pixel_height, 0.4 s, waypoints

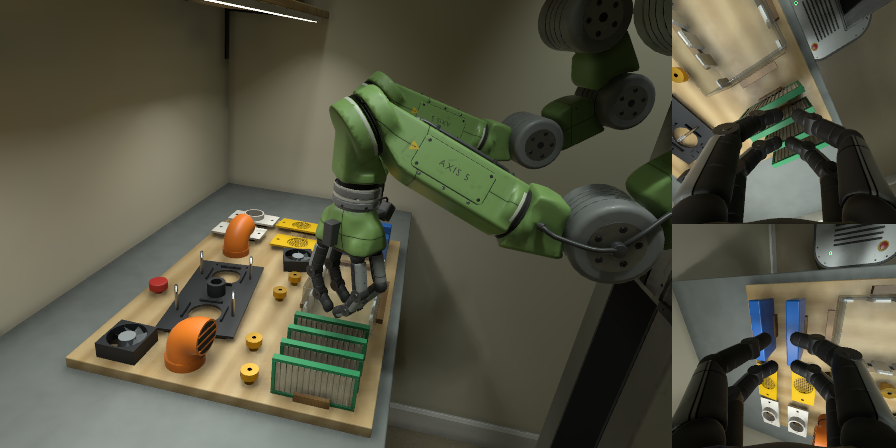R 103 335 907, 7 95 31, -18 32 -93, 20, tips 18 -21 145, 18 15 145, -18 15 145, -18 -15 145. L 43 347 546, -1 100 0, 74 0 -67, 8, tips 18 16 145, 18 -9 144, -18 -9 145, -18 9 145. Base. Camera 473, 4 39 92, 100 -10 0

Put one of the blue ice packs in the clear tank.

R365211125502500499510t500499501i500508502m500508502r500492502 L341302118500554500506t500500501i500494502m500494502r500506502 B500500500
